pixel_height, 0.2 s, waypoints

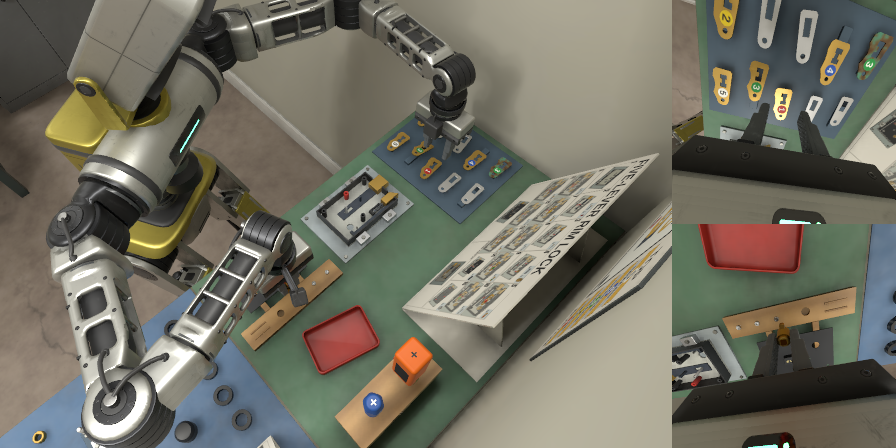R -141 816 310, 0 100 0, -74 0 -67, 18. L 173 820 622, 0 100 0, 71 0 -70, 41. Base. Camera 896, -5 88 47, 100 6 0

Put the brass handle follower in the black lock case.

R324238083500500500495 L437147076 B500500500
